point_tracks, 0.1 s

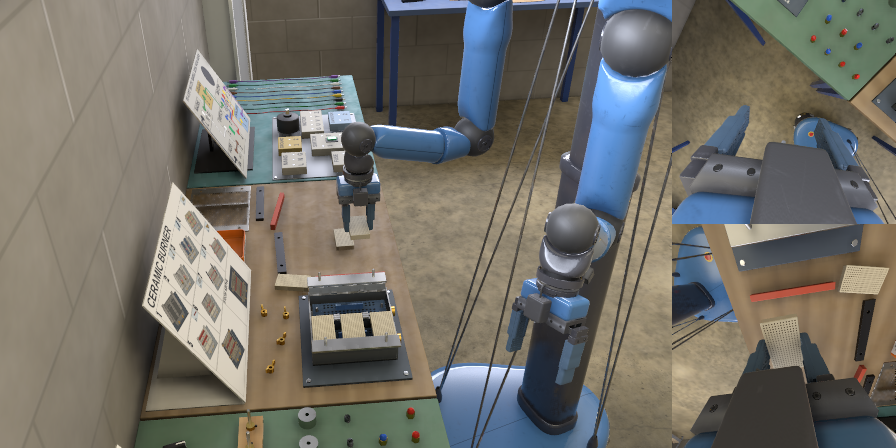R 52 0 1600, 2 83 56, -99 8 -9, 45. L 325 216 1084, -13 94 32, -54 -34 77, 94. Base. Camera 1841, -2 -83 -56
0: (357.2, 179.1, 1.532)
1: (370.7, 221.8, 1.603)
2: (343.5, 224.0, 1.597)
10: (555.2, 290.0, 1.045)
11: (511.6, 341.2, 1.128)
12: (566.5, 376.2, 1.040)
base: (0.000, 0.000, 0.000)

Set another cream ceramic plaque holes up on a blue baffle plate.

0: (363.0, 188.0, 1.477)
1: (374.6, 232.3, 1.546)
2: (350.6, 234.1, 1.542)
10: (555.3, 290.2, 1.045)
11: (511.6, 341.3, 1.128)
12: (566.5, 376.5, 1.039)
